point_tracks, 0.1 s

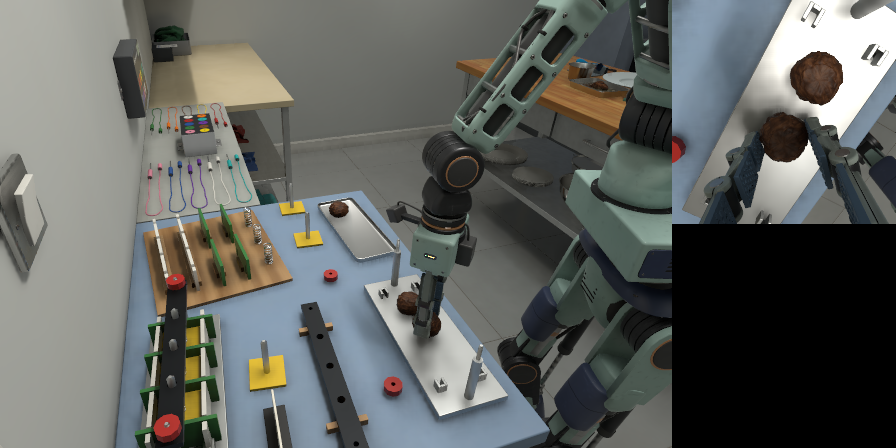R 154 152 761, -1 85 53, 46 -47 75, 45. Base. Camera 586, 1 -85 -53
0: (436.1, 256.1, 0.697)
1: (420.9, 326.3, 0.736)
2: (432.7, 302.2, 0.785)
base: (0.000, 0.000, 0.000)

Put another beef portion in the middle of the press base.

0: (436.6, 259.3, 0.699)
1: (420.8, 328.2, 0.741)
2: (432.1, 305.1, 0.787)
